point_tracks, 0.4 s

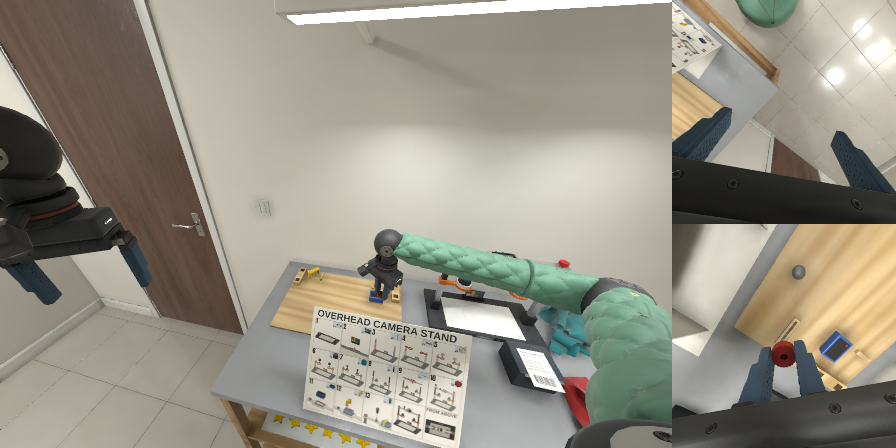R 156 239 770, -1 87 50, -60 -40 69, 23. L -370 96 350, 0 87 50, -96 14 -25, 110. Base. Camera 797, 0 -87 -50
0: (384.4, 265.6, 0.710)
1: (385.0, 296.5, 0.755)
2: (375.7, 288.7, 0.785)
10: (49.1, 217.1, 0.290)
11: (44.3, 294.0, 0.333)
12: (146.6, 276.2, 0.366)
base: (0.000, 0.000, 0.000)

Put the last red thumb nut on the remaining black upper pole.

0: (405.0, 246.7, 0.701)
1: (401.9, 276.8, 0.756)
2: (396.5, 274.1, 0.767)
10: (49.1, 217.0, 0.289)
11: (44.5, 294.0, 0.333)
12: (146.8, 276.2, 0.366)
